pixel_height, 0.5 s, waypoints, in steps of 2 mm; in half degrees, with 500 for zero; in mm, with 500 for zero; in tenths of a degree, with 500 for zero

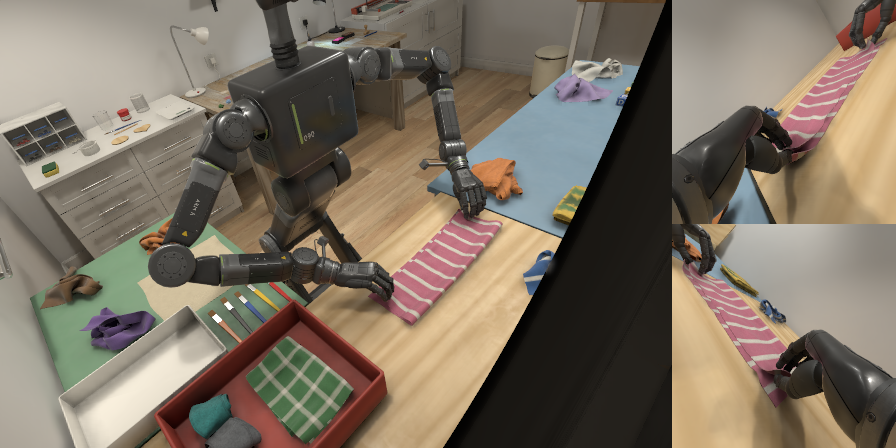R -9 795 658, 53 85 -8, 84 -53 -13, 7, tips 15 36 124, 21 58 125, 4 58 125, -13 58 121, -28 59 109. L 267 799 919, 5 85 -53, -7 53 84, 5, tips 15 -37 124, 21 -57 125, 4 -58 125, -12 -57 122, -28 -59 109. Base. Camera 1619, -11 64 76, 99 17 0

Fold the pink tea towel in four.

R373284414500500499517t500489500i500511500m500511500r500512500l500512500 L459207413499500500523t500517500i500488500m500489500r500488500l500487500 B500500501
